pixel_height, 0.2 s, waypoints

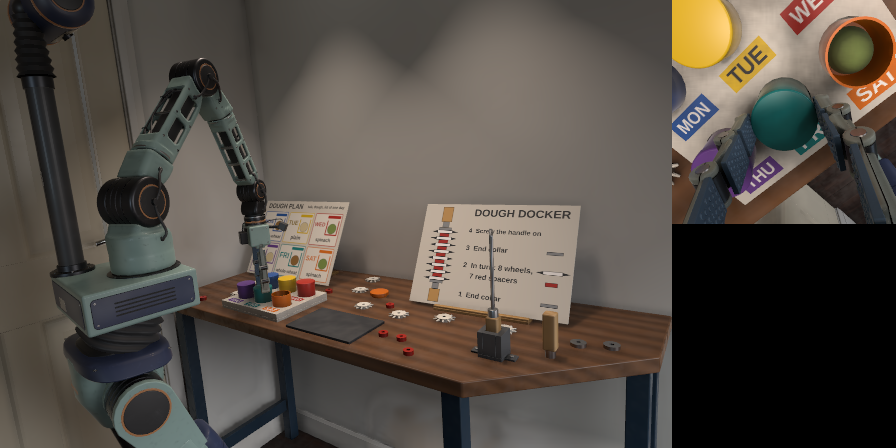R -256 394 1362, 0 100 0, 37 0 -93, 56. Base. Camera 472, -1 17 99, 100 8 0

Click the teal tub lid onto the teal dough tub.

R261279086500500500490 B500500500
